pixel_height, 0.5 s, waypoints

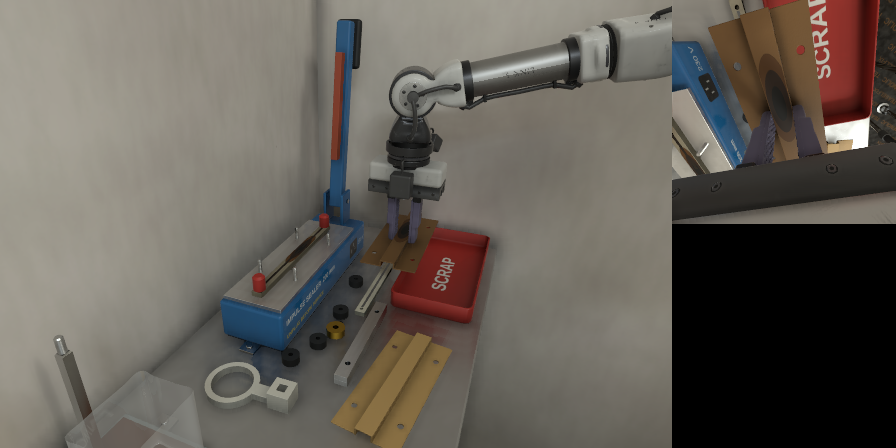R 109 326 651, 0 100 1, 92 0 -38, 22. Base. Camera 428, 0 43 90, 100 0 0

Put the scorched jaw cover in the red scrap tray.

R450250051500499499494 B500500500
